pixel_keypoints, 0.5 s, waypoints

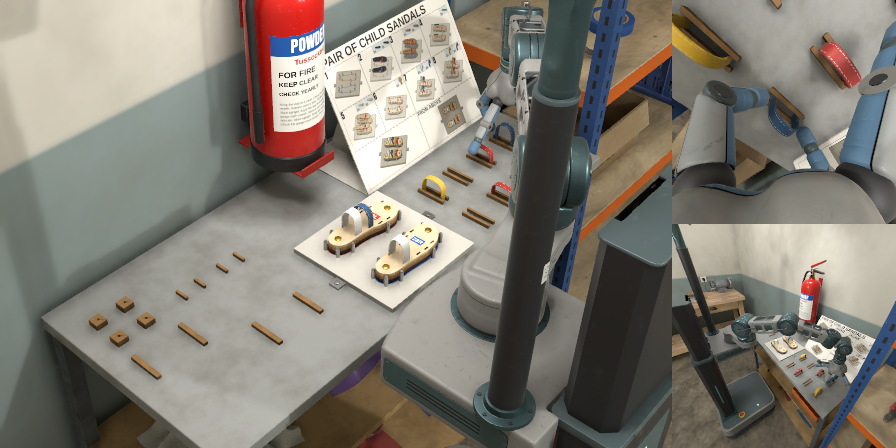R 374 -205 2186, 0 77 63, -74 -42 52, 56, tips 0 -37 157, 124 0 138, 0 37 157, -124 0 138. Base. Camera 1263, 0 -77 -63

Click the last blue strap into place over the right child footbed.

R673290500678368502655353499t500507500i499500500m500492500r500500500 B500500500
